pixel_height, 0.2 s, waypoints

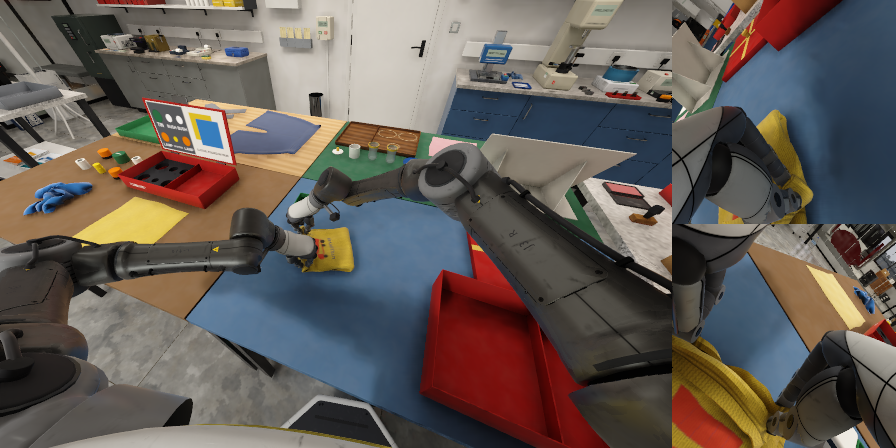R -116 580 521, -2 99 15, -99 0 -11, 0, tips 17 39 135, 18 55 136, 7 48 68, -11 47 60. L -94 580 387, -2 98 20, -99 0 -11, 0, tips 17 -39 135, 18 -56 136, 7 -48 68, -11 -46 60. Base. Head 9 46. Camera 625, 0 72 69, 100 0 0

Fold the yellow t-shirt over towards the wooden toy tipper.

R301232040500499500501t504532485i506469483m500500500r500499500 L304264040499500499500t504469486i507532483m500500500r500501501 B500500500 E500500
